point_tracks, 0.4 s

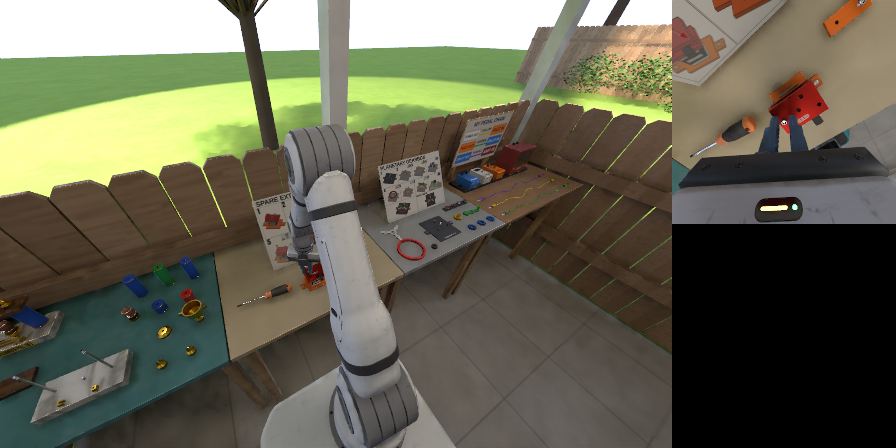R -108 174 843, 1 77 64, 100 4 -5, 14. Base. Camera 768, 0 -76 -65
0: (303.0, 246.9, 0.766)
1: (301.8, 268.9, 0.844)
2: (310.6, 269.3, 0.842)
base: (0.000, 0.000, 0.000)

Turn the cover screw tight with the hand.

0: (303.1, 246.9, 0.766)
1: (303.5, 269.6, 0.842)
2: (308.8, 268.6, 0.845)
